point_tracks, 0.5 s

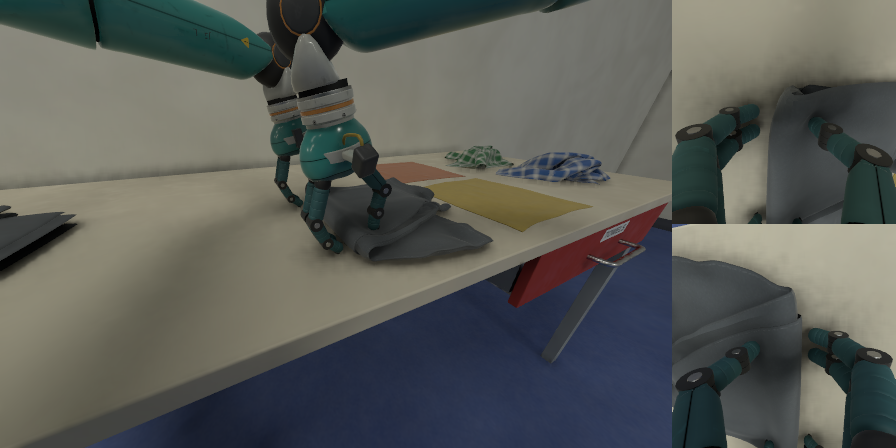R 25 9 324, 21 83 52, -88 39 -26, 50, tips 0 -34 145, 12 33 147, -12 33 147. L -54 -68 482, 22 83 52, 88 -40 26, 50, tips 0 34 145, 12 -33 147, -12 -33 147. Base. Head 0 26. Camera 973, 0 -90 -44
0: (334.3, 145.2, 0.261)
1: (372.5, 219.6, 0.333)
2: (330.9, 238.8, 0.315)
3: (0.000, -0.034, 0.145)
4: (0.012, 0.033, 0.147)
5: (-0.012, 0.033, 0.147)
10: (292.0, 133.7, 0.419)
11: (324.4, 185.6, 0.491)
12: (294.8, 197.3, 0.473)
13: (0.000, 0.034, 0.145)
14: (0.012, -0.033, 0.147)
15: (-0.012, -0.033, 0.147)
base: (0.000, 0.000, 0.000)
head: (0.000, 0.451)

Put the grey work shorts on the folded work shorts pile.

0: (332.7, 146.8, 0.261)
1: (370.3, 220.2, 0.332)
2: (337.9, 236.9, 0.319)
3: (0.000, -0.026, 0.146)
4: (0.012, 0.025, 0.147)
5: (-0.012, 0.025, 0.147)
10: (291.4, 135.5, 0.419)
11: (323.4, 186.5, 0.489)
12: (300.2, 197.1, 0.477)
13: (0.000, 0.027, 0.145)
14: (0.012, -0.025, 0.147)
15: (-0.012, -0.025, 0.147)
